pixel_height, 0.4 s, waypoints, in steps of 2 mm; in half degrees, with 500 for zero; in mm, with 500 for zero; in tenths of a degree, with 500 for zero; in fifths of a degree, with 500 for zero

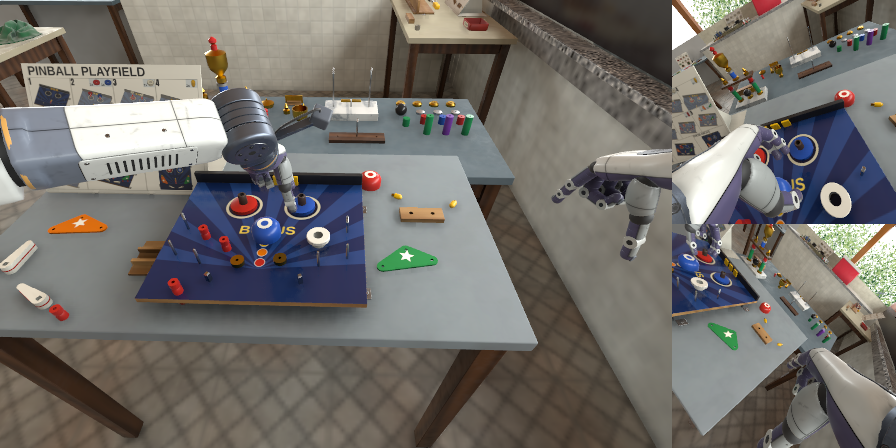R 362 325 340, 0 100 0, -32 0 95, 72, tips 15 -12 123, 15 106 123, 6 43 75, -10 40 66, -21 39 59. L -88 393 485, 20 98 1, 24 -4 -97, 50, tips 15 -15 124, 23 -80 125, 6 -80 125, -10 -40 65, -21 -39 59. Base. Head -13 44. Camera 1332, 0 70 72, 100 0 0

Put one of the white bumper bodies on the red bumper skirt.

R590221504500500500499t500500501i500500500m500500500r500500500l501500500 L317211463500502523504t499502500i500499501m500498500r500500502l500501501 B500500500
